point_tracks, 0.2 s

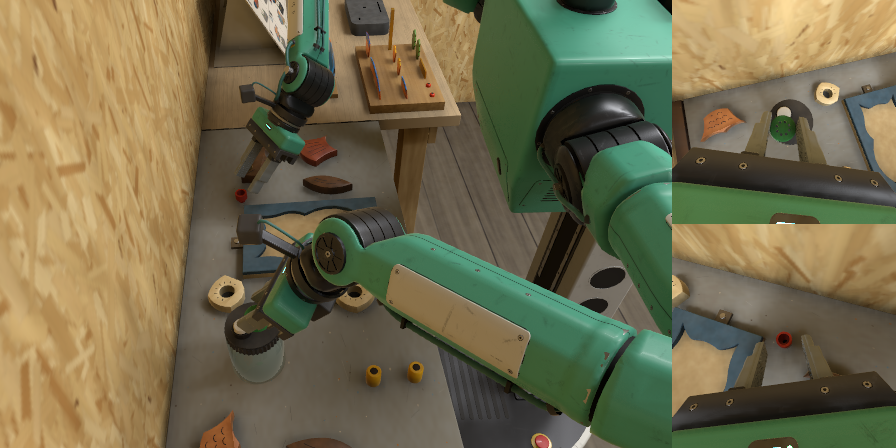R -162 -84 1035, -54 78 30, -55 -61 57, 44. L -100 107 695, -59 41 69, 32 -67 67, 31. Camera 729, 0 -70 -71
0: (281.1, 123.2, 0.999)
1: (255.9, 187.3, 1.017)
2: (239.8, 167.9, 1.053)
10: (308.3, 276.0, 0.612)
11: (262.9, 293.8, 0.712)
12: (245.6, 325.8, 0.678)

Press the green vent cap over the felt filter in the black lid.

0: (281.1, 123.1, 0.999)
1: (255.9, 187.2, 1.017)
2: (239.8, 167.9, 1.053)
10: (308.1, 275.9, 0.612)
11: (257.6, 303.2, 0.702)
12: (250.9, 315.7, 0.689)
